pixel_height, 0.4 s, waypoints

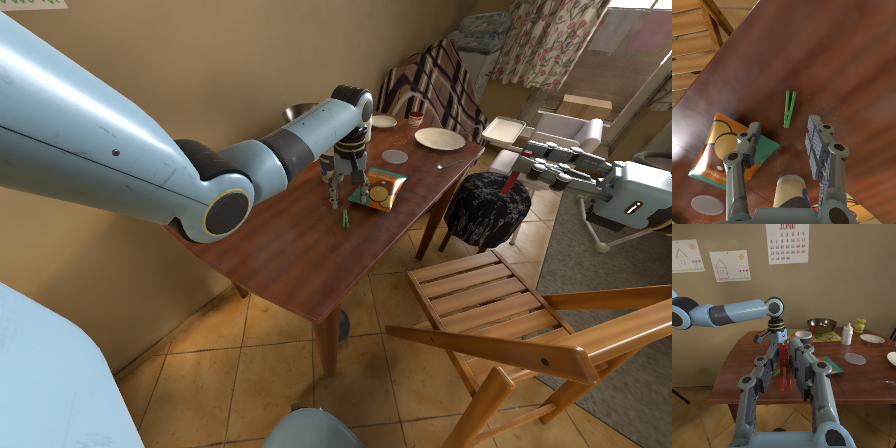R 275 182 314, -76 -1 65, 65 1 76, 14. L 32 392 481, 2 100 1, -100 2 -8, 59. Camera 464, 0 71 71, 100 0 0

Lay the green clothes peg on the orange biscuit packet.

R522160282500500500486 L346201069499509502500
